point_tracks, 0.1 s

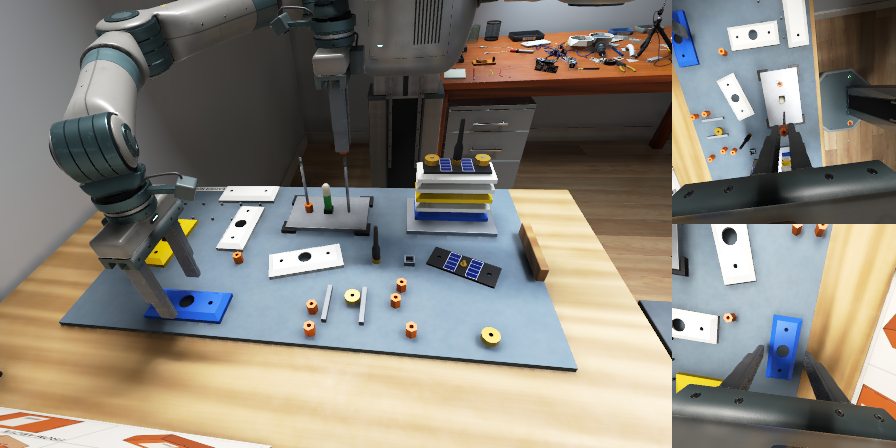R -257 108 570, 9 76 64, -14 65 -75, 73. L 12 -152 640, 9 76 64, 15 -65 75, 15. Base. Camera 1344, -9 -76 -64
0: (147.2, 234.6, 0.493)
1: (191.7, 267.8, 0.605)
2: (164.6, 312.5, 0.535)
10: (336.1, 73.3, 0.563)
11: (343.0, 136.5, 0.653)
12: (340.5, 145.4, 0.627)
base: (0.000, 0.000, 0.000)

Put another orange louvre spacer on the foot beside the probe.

0: (151.2, 242.0, 0.504)
1: (194.4, 273.2, 0.616)
2: (167.8, 317.7, 0.546)
10: (336.5, 75.7, 0.566)
11: (343.2, 139.0, 0.654)
12: (341.1, 146.5, 0.632)
